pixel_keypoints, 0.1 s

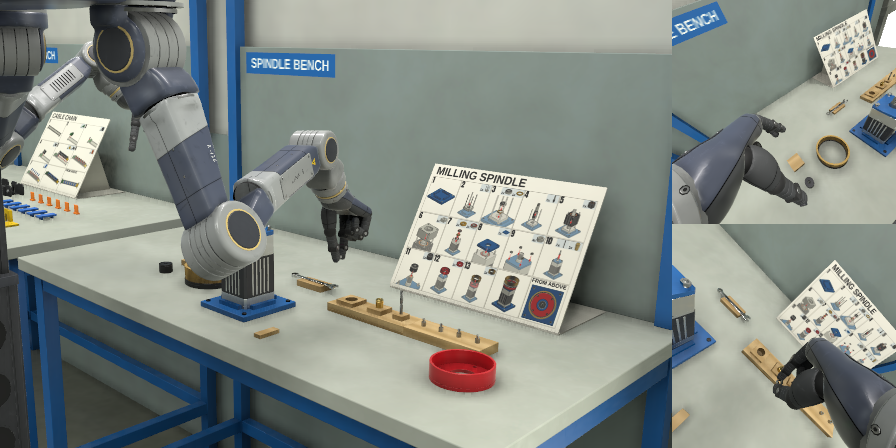R 7 55 1485, -1 98 22, 53 -18 83, 0, tips 15 35 124, 16 55 126, 7 45 63, -10 43 56, -22 42 51. L -415 -182 1827, 16 98 -8, -86 10 -50, 96, tips 15 8 124, 24 -102 126, 6 -102 125, -10 -40 66, -21 -40 59. Base. Camera 1382, 1 -98 -22

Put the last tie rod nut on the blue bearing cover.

R479433512475528512481524512t501510497i502489496m500500500r500499500l500500500 L313305500297382501343379499t500500500i500501500m500499500r500499499l499500500 B500500500
